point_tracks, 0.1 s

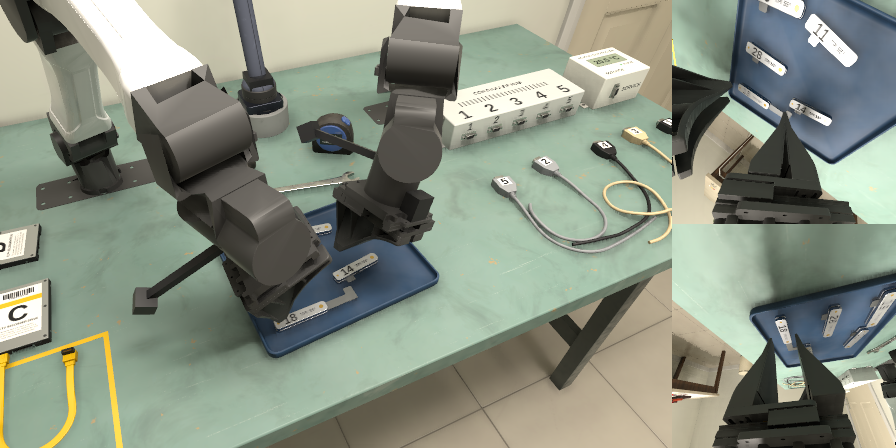R -73 96 557, 39 50 77, -44 -63 63, 29. L 5 23 605, -27 86 44, 69 -14 71, 0. Camera 1363, 1 -71 -71
0: (212.2, 260.0, 0.464)
1: (280.2, 320.9, 0.542)
2: (265.1, 289.9, 0.573)
10: (367.5, 154.5, 0.552)
11: (344.2, 239.8, 0.612)
12: (333.3, 242.4, 0.598)

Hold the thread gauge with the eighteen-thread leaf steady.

0: (212.6, 263.0, 0.464)
1: (280.6, 323.3, 0.542)
2: (265.4, 292.1, 0.572)
10: (367.1, 154.7, 0.553)
11: (344.0, 239.8, 0.613)
12: (333.3, 242.5, 0.598)
